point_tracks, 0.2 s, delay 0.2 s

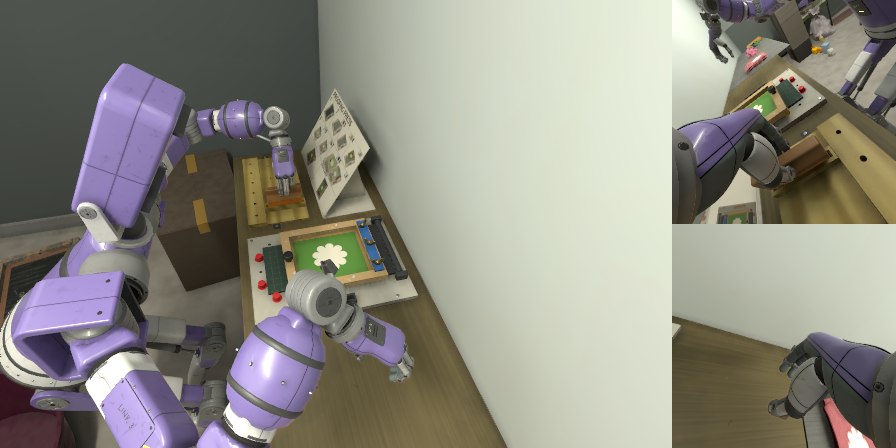R 76 244 646, 0 70 71, 98 14 -13, 46, tips 15 17 125, 21 77 126, 4 77 126, -13 77 122. L -170 -110 1154, 0 70 71, -24 -69 68, 14, tips 15 -29 125, 23 -58 126, 7 -59 125, -10 -40 58. Base. Camera 822, 0 -71 -71
0: (383.2, 324.5, 0.561)
1: (358.7, 354.4, 0.651)
2: (394.9, 361.2, 0.642)
3: (0.015, 0.017, 0.125)
4: (0.021, 0.077, 0.126)
5: (0.004, 0.077, 0.126)
6: (-0.013, 0.077, 0.122)
10: (278.1, 158.1, 1.069)
11: (281.7, 185.7, 1.166)
12: (283.1, 192.3, 1.142)
13: (0.015, -0.029, 0.125)
14: (0.023, -0.058, 0.126)
15: (0.007, -0.059, 0.125)
16: (-0.010, -0.040, 0.058)
base: (0.000, 0.000, 0.000)

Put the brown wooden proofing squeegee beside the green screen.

0: (383.1, 324.5, 0.561)
1: (358.6, 354.4, 0.651)
2: (394.8, 361.2, 0.642)
3: (0.015, 0.016, 0.125)
5: (0.004, 0.078, 0.126)
6: (-0.013, 0.076, 0.122)
10: (279.1, 149.2, 1.010)
11: (283.1, 180.4, 1.102)
12: (284.0, 184.4, 1.089)
13: (0.017, -0.053, 0.117)
14: (0.021, -0.045, 0.121)
15: (0.006, -0.049, 0.120)
16: (-0.010, -0.041, 0.057)
